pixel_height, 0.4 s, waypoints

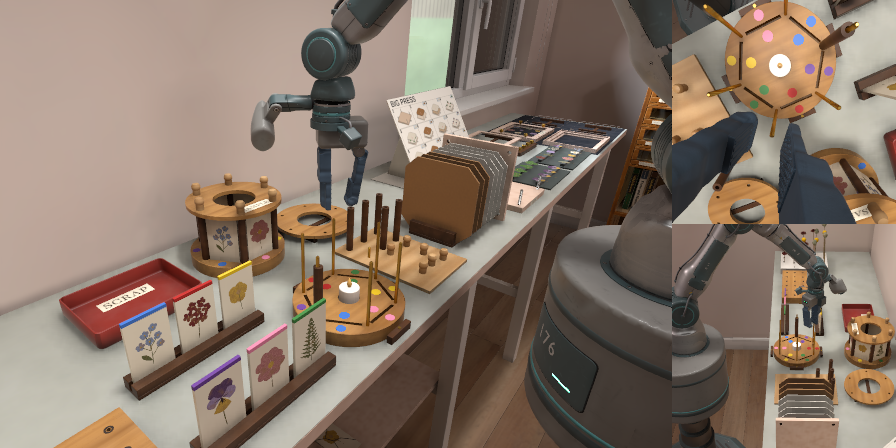R -5 302 736, 0 100 -1, -99 0 -16, 27. Base. Camera 496, 1 43 90, 100 -2 0

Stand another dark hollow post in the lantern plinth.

R345194144501500500500 B500500500
